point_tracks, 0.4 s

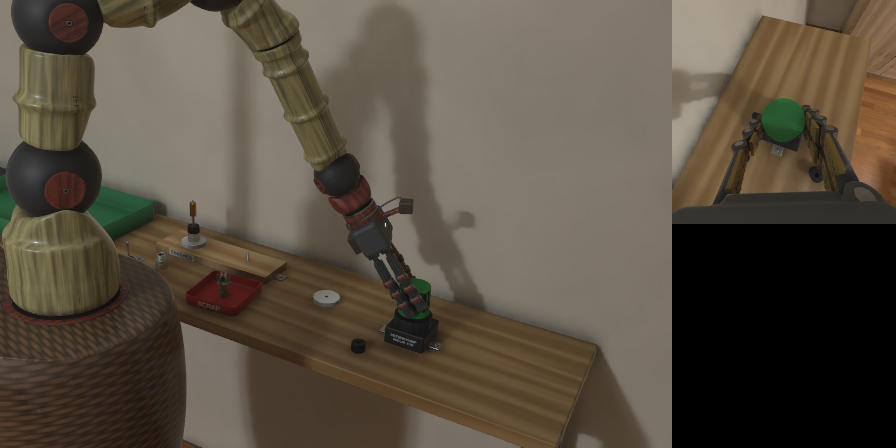R 145 134 1413, 52 81 28, -13 40 -91, 57. Camera 792, 5 -91 -41
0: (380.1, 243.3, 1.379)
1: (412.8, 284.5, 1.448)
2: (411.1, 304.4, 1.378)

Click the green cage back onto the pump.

0: (382.3, 243.4, 1.380)
1: (412.9, 286.7, 1.445)
2: (411.4, 304.3, 1.383)
